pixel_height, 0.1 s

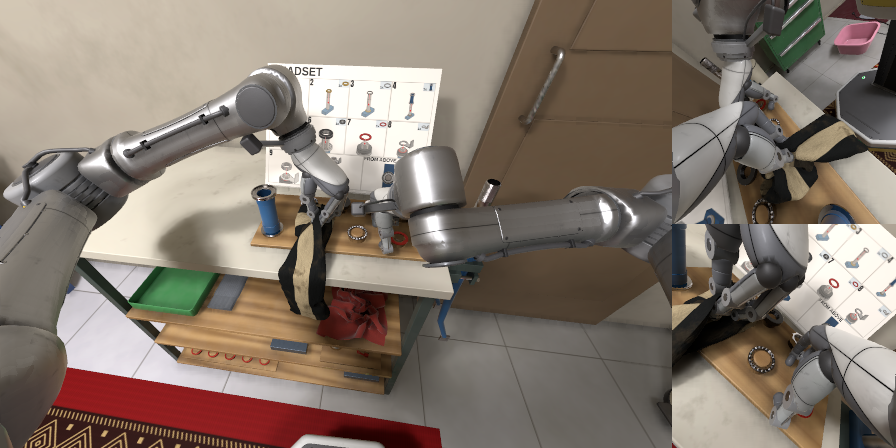R 90 379 382, -1 100 1, -8 -1 100, 29, tips 15 19 122, 16 82 124, 7 47 80, -11 44 71. L -38 336 387, -20 98 4, -94 -21 26, 0, tips 18 -49 133, 27 -57 137, 6 -54 136, -11 -52 132. Base. Head 5 42. Camera 392, 0 67 74, 100 0 0

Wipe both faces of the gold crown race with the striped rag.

R377238006499500499504t499497501i499500501m500500499r500500500 L314203104500500500501t503473486i492523490m500511494r500499500 B500500500
